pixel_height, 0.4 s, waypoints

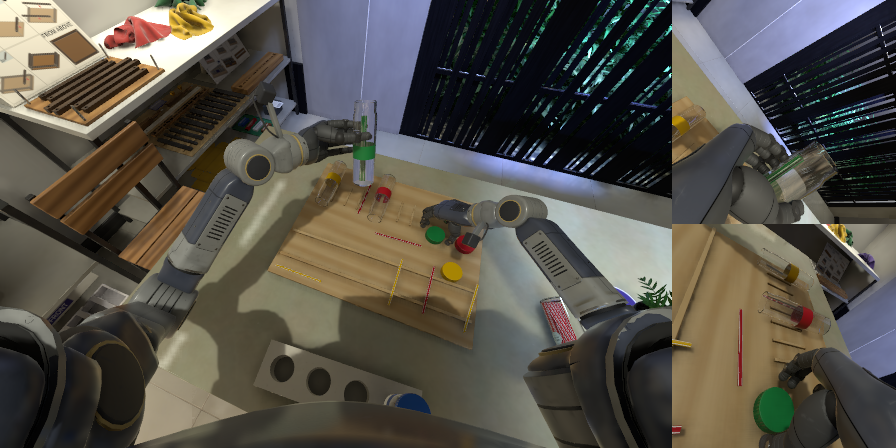R 285 632 377, 0 100 0, -64 0 77, 64, tips 15 7 125, 23 87 126, 6 85 125, -10 40 66, -21 39 60. L 54 345 444, 100 1 5, 5 -40 -91, 41, tips 15 -18 124, 21 -74 126, 4 -74 125, -12 -75 122, -27 -71 109. Base. Head 0 57. Camera 670, 0 84 54, 100 0 0

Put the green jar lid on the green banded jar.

R434233026501500500491t500504500i500496500m500493500l500500500 L362131324499500500486t500461486i499519495m501512496r501506499l499501500 B500500500 E500499
